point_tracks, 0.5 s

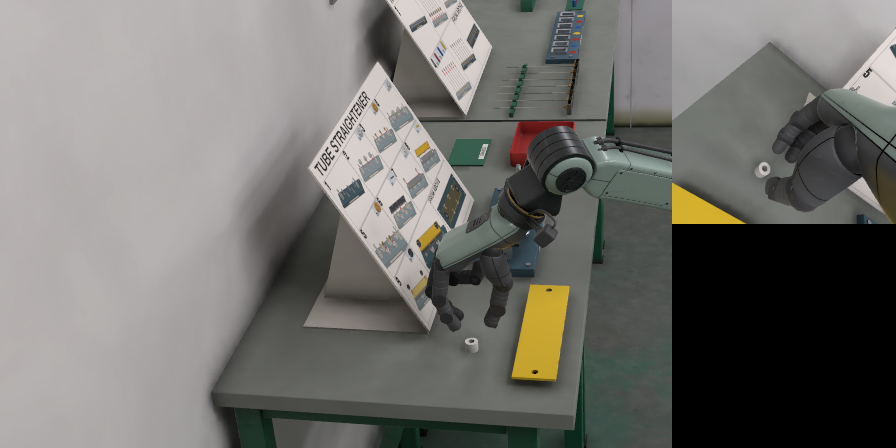R 190 127 1559, 11 88 46, -96 -2 27, 30, tips 19 32 149, 31 80 150, 8 80 150, -13 49 80. Base. Camera 1749, -11 -88 -46
0: (466.7, 239.4, 1.503)
1: (489.6, 315.3, 1.552)
2: (454.1, 313.8, 1.565)
3: (0.019, 0.032, 0.149)
4: (0.031, 0.080, 0.150)
5: (0.008, 0.080, 0.150)
6: (-0.013, 0.049, 0.080)
base: (0.000, 0.000, 0.000)

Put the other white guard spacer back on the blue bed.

0: (466.2, 240.3, 1.501)
1: (488.9, 316.6, 1.549)
2: (453.3, 315.1, 1.563)
5: (0.008, 0.081, 0.150)
6: (-0.013, 0.048, 0.079)
